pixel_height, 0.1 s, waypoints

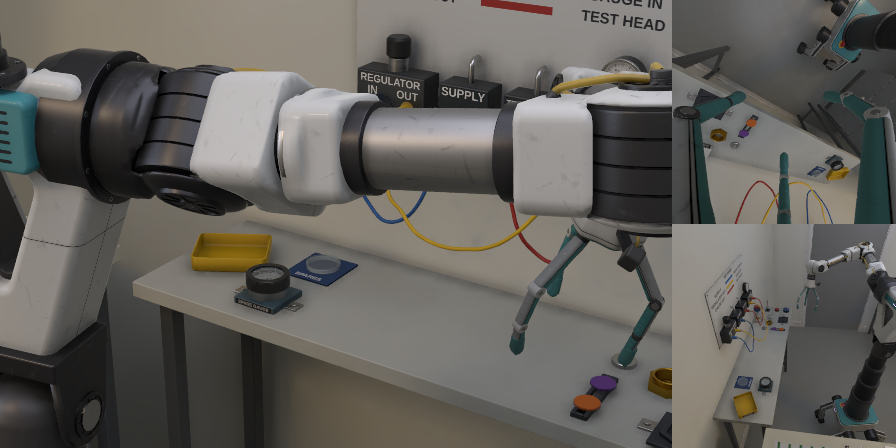R 268 626 1136, -17 96 22, -87 -25 43, 132, tips 0 -71 200, 63 37 200, -63 37 200. Base. Camera 841, 0 40 92, 100 0 0

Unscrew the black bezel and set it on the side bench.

R519355172525515530465t500519500i484491500m516491500 B500500500
